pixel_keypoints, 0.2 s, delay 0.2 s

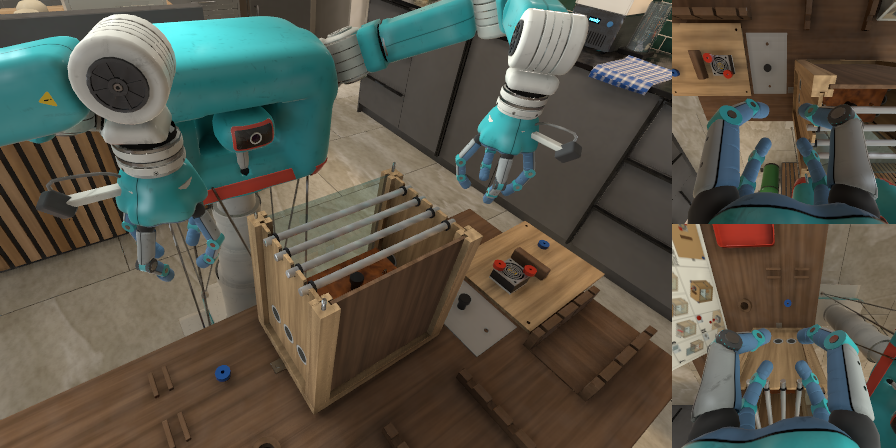R -184 35 445, -8 75 66, 20 -63 75, 43, tips 0 -28 123, 28 0 123, 0 28 123, -28 0 123. L 241 -62 602, -7 75 66, -19 64 -74, 48, tips 0 30 123, 31 0 123, 0 -31 123, -30 0 123. Base. Camera 650, 7 -75 -66

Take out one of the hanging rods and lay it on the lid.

R320414500329574496358515504i499500500m500499500r500500500 L626358416602491421602447434t500500500i500500500m500500500r500500500 B500500500
